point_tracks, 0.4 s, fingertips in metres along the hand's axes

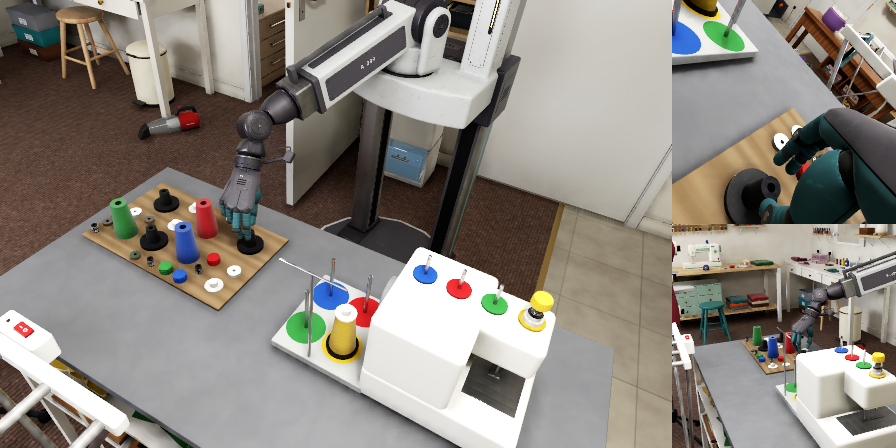R -203 7 1092, -7 76 65, -21 62 -75, 35, tips 15 24 121, 23 73 123, 6 73 123, -9 31 77, -18 32 70. Base. Camera 798, 6 -76 -65
0: (244.4, 184.2, 1.014)
1: (251.4, 219.0, 1.113)
2: (243.2, 233.8, 1.071)
3 thumb: (0.015, 0.024, 0.121)
4 index: (0.023, 0.073, 0.123)
5 middle: (0.006, 0.073, 0.123)
6 ring: (-0.009, 0.031, 0.077)
7 little: (-0.018, 0.032, 0.070)
base: (0.000, 0.000, 0.000)

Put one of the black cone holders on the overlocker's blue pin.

0: (245.2, 191.0, 1.027)
1: (252.3, 224.2, 1.127)
2: (243.7, 240.2, 1.083)
3 thumb: (0.015, 0.021, 0.122)
4 index: (0.023, 0.074, 0.123)
5 middle: (0.006, 0.075, 0.122)
7 little: (-0.018, 0.032, 0.071)
